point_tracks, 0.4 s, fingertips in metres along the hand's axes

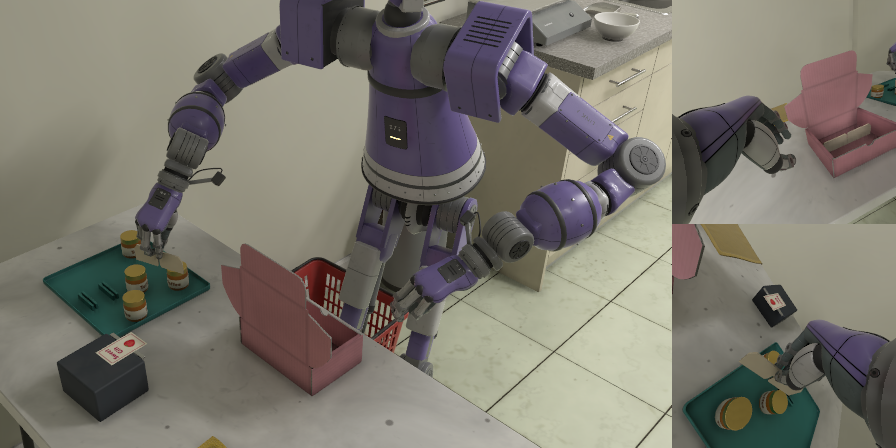R -372 55 1610, -21 78 59, -39 49 -78, 0, tips 15 39 124, 24 51 126, 7 52 125, -10 42 56. L 127 155 1393, -46 69 56, 72 -9 69, 25, tips 15 -27 124, 23 -67 125, 6 -67 125, -10 -40 66. Base. Camera 1054, 2 -84 -54
0: (160.7, 203.5, 1.540)
1: (158.9, 246.8, 1.618)
2: (153.4, 251.8, 1.603)
3 thumb: (0.015, 0.039, 0.124)
4 index: (0.024, 0.051, 0.126)
5 middle: (0.007, 0.052, 0.125)
6 ring: (-0.010, 0.042, 0.056)
10: (441.5, 265.3, 1.326)
11: (413.7, 307.2, 1.409)
12: (397.4, 311.3, 1.378)
13 thumb: (0.015, -0.027, 0.124)
14 index: (0.023, -0.067, 0.125)
15 middle: (0.006, -0.067, 0.125)
16 ring: (-0.010, -0.040, 0.066)
base: (0.000, 0.000, 0.000)

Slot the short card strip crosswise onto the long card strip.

0: (212.6, 205.4, 1.529)
1: (205.7, 250.7, 1.602)
2: (203.3, 256.2, 1.585)
3 thumb: (0.017, 0.055, 0.117)
4 index: (0.021, 0.041, 0.122)
5 middle: (0.006, 0.044, 0.121)
10: (441.4, 265.3, 1.326)
11: (413.7, 307.2, 1.409)
12: (397.4, 311.3, 1.378)
16 ring: (-0.010, -0.039, 0.066)
